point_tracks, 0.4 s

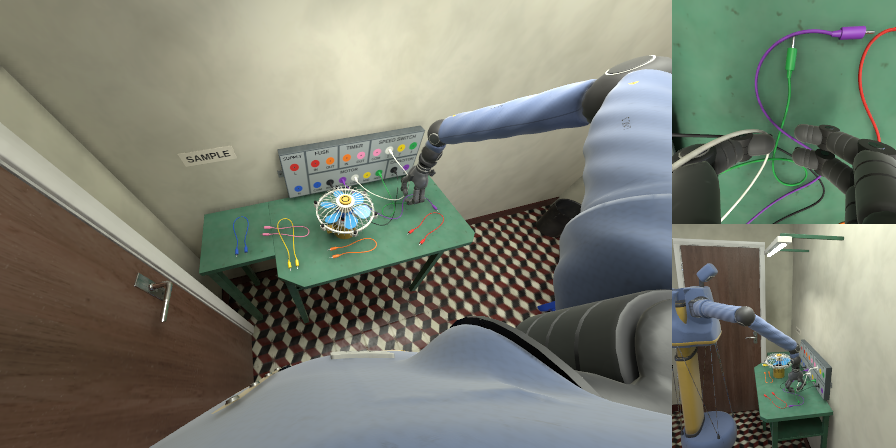R 348 -129 1097, -12 59 80, 30 79 -53, 21, tips 0 -22 158, 15 21 160, -15 21 160. Base. Head -12 53. Camera 849, 0 -60 -80
0: (416.1, 178.3, 1.000)
1: (404.1, 193.6, 1.107)
2: (408.0, 199.7, 1.086)
3: (0.000, -0.022, 0.158)
4: (0.015, 0.021, 0.160)
5: (-0.015, 0.021, 0.160)
base: (0.000, 0.000, 0.000)
head: (-0.218, 0.918)

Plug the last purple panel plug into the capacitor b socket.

0: (425.7, 178.1, 1.006)
1: (412.7, 195.7, 1.104)
2: (420.4, 199.5, 1.090)
3: (0.000, -0.022, 0.159)
5: (-0.015, 0.021, 0.161)
